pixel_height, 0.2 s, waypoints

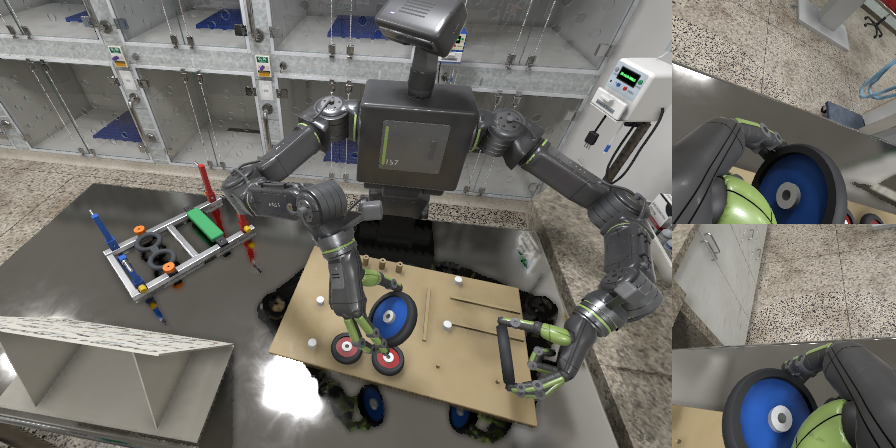R 93 514 317, 71 70 -3, -33 29 -90, 94, tips 15 -6 124, 24 104 125, 5 102 125, -10 43 56, -22 42 51. L 312 580 280, -90 38 21, 3 -42 91, 94, tips 16 8 124, 24 -100 125, 6 -100 126, -10 -43 55, -22 -42 51. Base. Camera 725, 1 69 73, 100 -1 0

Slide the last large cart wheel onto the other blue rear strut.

R388314211500500500486t500525502i499489503m500489501r500500500l500500500 L510353146500500500485t502475503i498514502m500510500r500500500l501500500 B500494492
